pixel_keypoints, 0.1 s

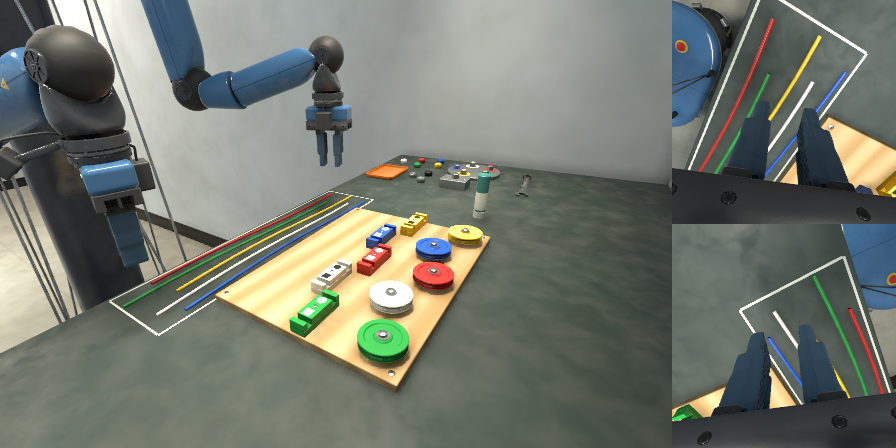R -272 34 462, 4 91 42, -62 -31 72, 26. L -12 -151 825, 4 91 42, 95 9 -28, 26. Camera 319, -4 -91 -42

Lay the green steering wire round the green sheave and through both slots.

R259419560293551560281536547 L485340510496418506479415513
